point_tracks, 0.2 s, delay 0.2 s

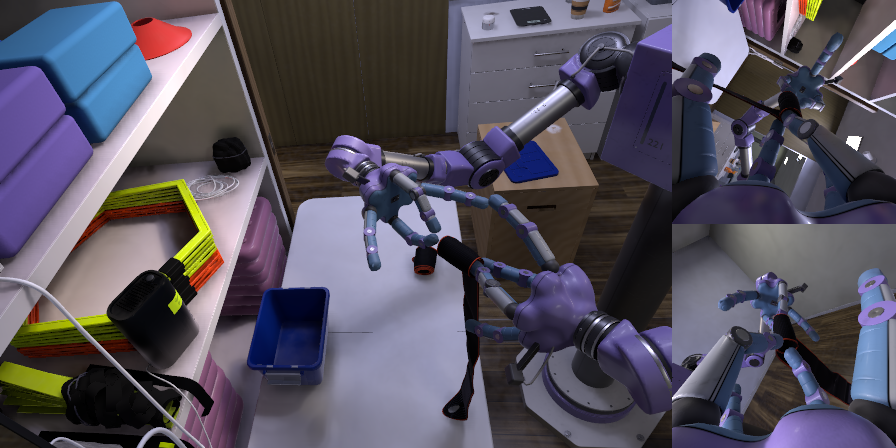R 173 16 801, 54 58 -60, 5 70 72, 10, tips 0 -16 175, 126 0 172, 0 14 174, -127 0 172. L 244 73 736, -50 -37 79, -87 17 -47, 0, tips 0 9 183, 115 0 177, 0 -10 184, -115 0 177. Camera 1140, -15 -71 -69
0: (389.9, 195.4, 0.874)
1: (432.2, 225.9, 0.790)
2: (430.5, 237.5, 0.812)
3: (0.000, -0.016, 0.175)
4: (0.126, 0.000, 0.172)
5: (0.000, 0.014, 0.174)
6: (-0.127, 0.000, 0.172)
10: (546.8, 304.7, 0.642)
11: (479.1, 268.8, 0.731)
12: (487.7, 266.2, 0.741)
13: (0.000, 0.009, 0.183)
14: (0.115, 0.000, 0.177)
15: (0.000, -0.010, 0.184)
16: (-0.115, 0.000, 0.177)

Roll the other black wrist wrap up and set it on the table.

0: (389.3, 191.5, 0.872)
1: (437.8, 221.2, 0.798)
2: (424.0, 239.6, 0.814)
3: (0.000, -0.022, 0.178)
4: (0.146, 0.000, 0.157)
5: (0.000, 0.022, 0.179)
6: (-0.146, 0.000, 0.158)
10: (546.8, 304.6, 0.641)
11: (479.1, 268.8, 0.731)
12: (487.8, 266.2, 0.741)
13: (0.000, -0.005, 0.176)
15: (0.000, 0.010, 0.174)
16: (-0.116, 0.000, 0.177)
